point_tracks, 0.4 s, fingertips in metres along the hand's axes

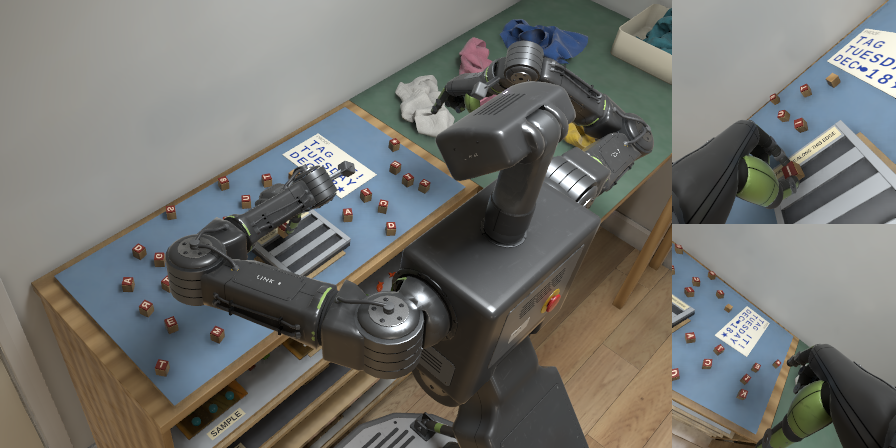R 252 -213 1549, -6 69 72, -70 -54 46, 72, tips 15 -12 123, 16 105 124, 6 44 75, -10 40 66, -21 39 60. L -109 2 1537, -6 68 73, 68 56 -47, 6, tips 17 -31 124, 15 -61 126, 6 -45 62, -10 -43 56, -22 -42 51. Base. Camera 1203, 6 -68 -73
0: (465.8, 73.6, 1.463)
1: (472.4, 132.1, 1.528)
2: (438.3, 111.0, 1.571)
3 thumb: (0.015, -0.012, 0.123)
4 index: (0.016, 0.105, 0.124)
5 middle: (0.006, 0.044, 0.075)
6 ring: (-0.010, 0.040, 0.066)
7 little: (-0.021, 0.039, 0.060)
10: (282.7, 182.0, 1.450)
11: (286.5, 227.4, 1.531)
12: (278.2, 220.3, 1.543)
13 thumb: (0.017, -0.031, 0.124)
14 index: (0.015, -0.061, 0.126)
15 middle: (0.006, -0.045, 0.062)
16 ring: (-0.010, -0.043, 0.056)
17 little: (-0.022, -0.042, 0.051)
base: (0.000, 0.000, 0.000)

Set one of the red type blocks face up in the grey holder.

0: (465.8, 73.5, 1.463)
1: (472.4, 132.0, 1.528)
2: (438.3, 111.0, 1.571)
4 index: (0.016, 0.106, 0.124)
6 ring: (-0.010, 0.040, 0.067)
10: (281.3, 188.5, 1.465)
11: (284.7, 232.6, 1.547)
12: (278.6, 227.3, 1.556)
13 thumb: (0.018, -0.046, 0.120)
14 index: (0.018, -0.046, 0.121)
15 middle: (0.006, -0.045, 0.063)
